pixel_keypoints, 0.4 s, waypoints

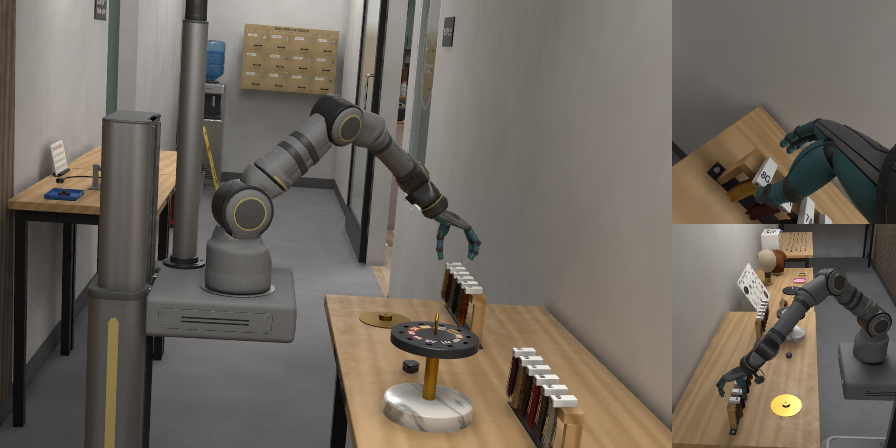R 281 72 2103, 1 98 20, 100 -2 7, 58, tips 13 4 105, 18 74 106, 3 75 105. Base. Camera 594, 8 -98 -19

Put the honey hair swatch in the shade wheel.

R619479500603555501632553500t500504500i500497500m500495500 B500500500
